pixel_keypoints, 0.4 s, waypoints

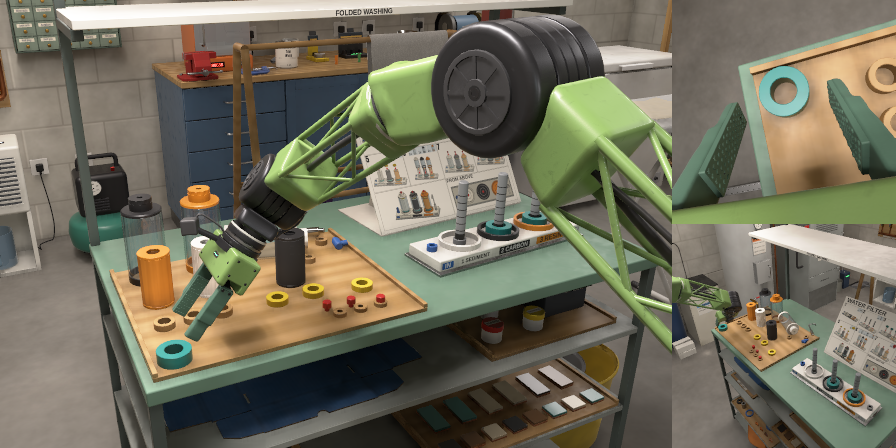R -227 149 1027, -58 82 4, -42 -34 84, 72. Base. Camera 592, 0 -93 -38

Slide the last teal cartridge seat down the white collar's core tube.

R383573499346692498332648497
